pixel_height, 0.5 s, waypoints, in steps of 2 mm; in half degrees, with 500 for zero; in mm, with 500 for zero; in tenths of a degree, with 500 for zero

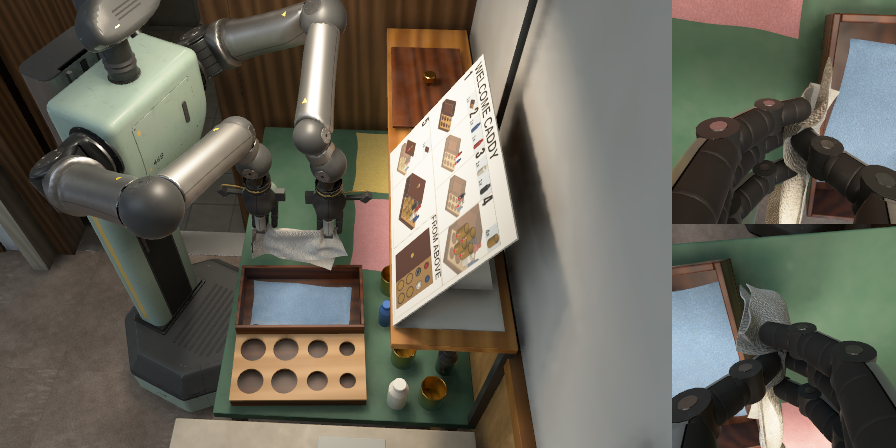R -174 1085 866, 0 100 9, 4 -9 99, 0, tips 0 -11 143, 23 -6 142, 0 7 148, -23 -2 144. L -18 1091 856, 0 100 8, -4 8 -100, 0, tips 0 14 143, 23 8 143, 0 -4 148, -23 7 143. Base. Camera 2065, 0 78 62, 100 0 0

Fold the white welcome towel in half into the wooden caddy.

R265205491505501500500t500513494i500500500m500487495r500497499 L329210488505501500500t500488495i500501500m500512494r500501500 B500500500
